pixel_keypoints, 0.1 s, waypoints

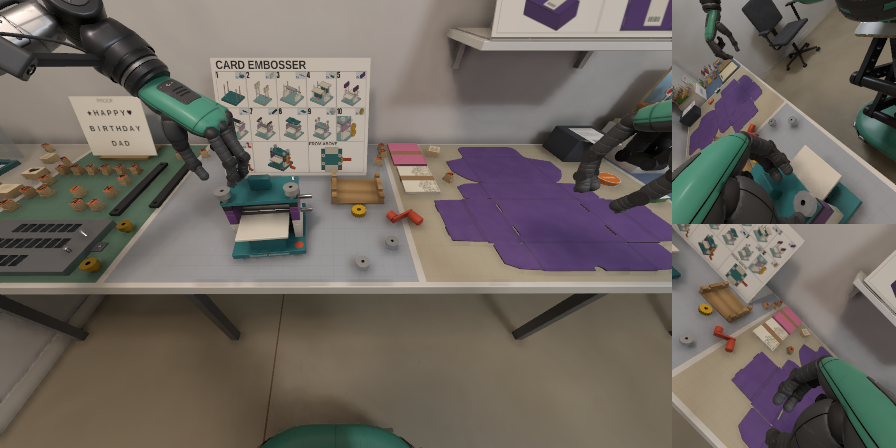R 338 -41 280, 0 69 72, -20 -71 68, 24, tips 15 27 125, 23 66 126, 6 67 126, -10 41 66, -21 39 59. L -195 -81 372, 0 69 72, -98 -15 15, 41, tips 15 -19 124, 23 -74 125, 6 -75 125, -10 -41 64, -21 -39 59. Base. Head 0 32. Camera 388, 0 -69 -72

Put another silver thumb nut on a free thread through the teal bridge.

R875284499789469493749433504t500499500i500500500r500500500l500500499 L347292455366418462404421470t500500500i500499500m500500500r500500501l500500500 B500500500 E501500
